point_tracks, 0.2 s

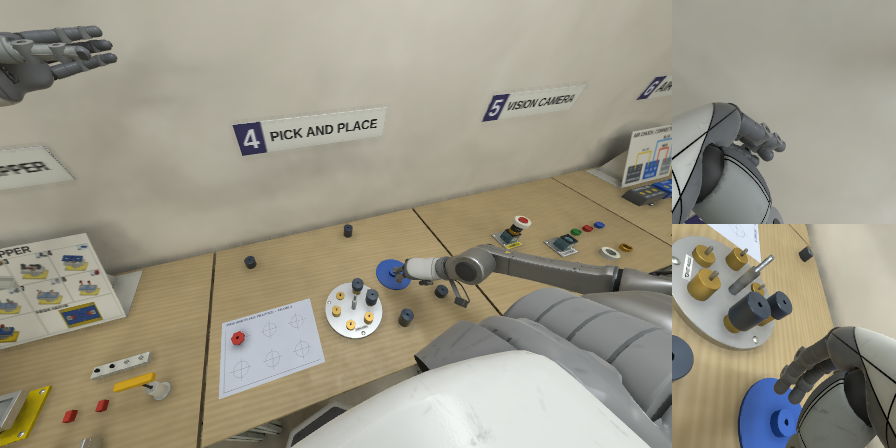R 253 192 756, 10 47 88, -95 -22 22, 53, tips 13 16 134, 26 85 136, 6 86 135, -11 43 71. L -382 -277 342, 90 -37 24, 43 63 -64, 104, tips 9 10 133, 25 -112 135, 7 -113 135, -11 -113 131. Camera 761, 0 -70 -71
0: (418.1, 269.5, 0.651)
1: (421.2, 282.8, 0.748)
2: (399.0, 276.8, 0.764)
3: (0.013, 0.016, 0.134)
4: (0.026, 0.085, 0.136)
5: (0.006, 0.086, 0.135)
6: (-0.011, 0.043, 0.071)
10: (-14.9, 56.6, 0.313)
11: (72.1, 46.6, 0.303)
12: (95.3, 37.5, 0.382)
13: (0.009, 0.010, 0.133)
14: (0.025, -0.112, 0.135)
15: (0.007, -0.113, 0.135)
16: (-0.011, -0.113, 0.131)

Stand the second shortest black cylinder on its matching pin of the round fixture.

0: (432.4, 271.1, 0.660)
1: (435.4, 285.7, 0.753)
2: (413.5, 277.1, 0.776)
3: (0.012, 0.016, 0.134)
4: (0.026, 0.086, 0.136)
6: (-0.011, 0.044, 0.072)
10: (-15.1, 56.7, 0.313)
11: (72.0, 46.7, 0.302)
12: (95.2, 37.4, 0.382)
